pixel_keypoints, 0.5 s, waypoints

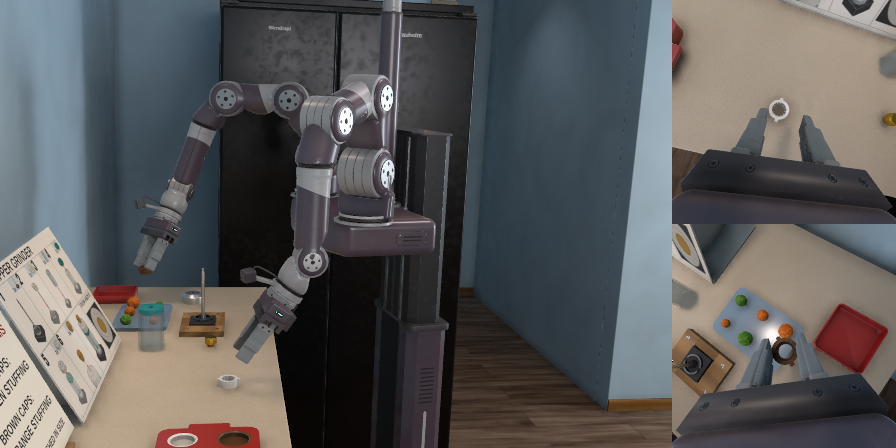R -496 104 1878, -36 89 -27, -79 -13 60, 34. L -182 248 1422, -59 81 2, -23 -19 95, 46. Base. Camera 1456, 4 -98 -18

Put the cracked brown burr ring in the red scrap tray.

R308511533288571538282565538 L443613500405678500409695500 B500500500
